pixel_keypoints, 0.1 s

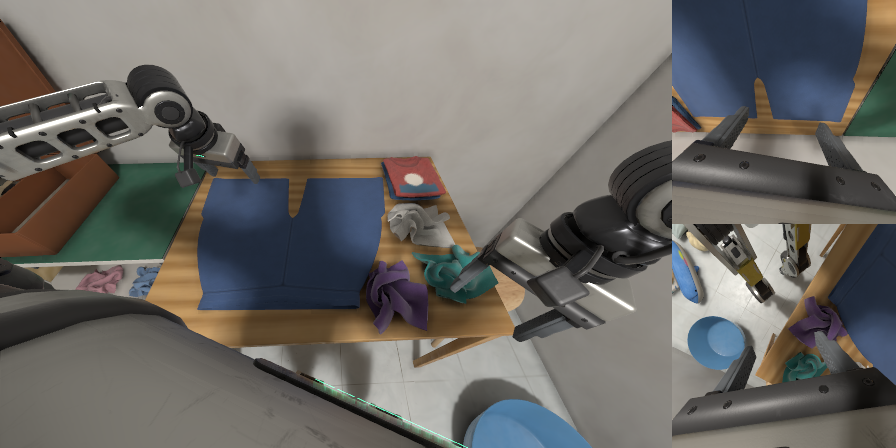R 215 115 315, -20 68 71, -72 -59 36, 83. L -234 -114 513, 5 30 95, -98 -18 11, 94. Base. Head 20 52. Camera 564, 0 -62 -79

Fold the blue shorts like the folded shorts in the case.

R696539533654656516596574521 L352371522366412518409422524 B500500500 E499500
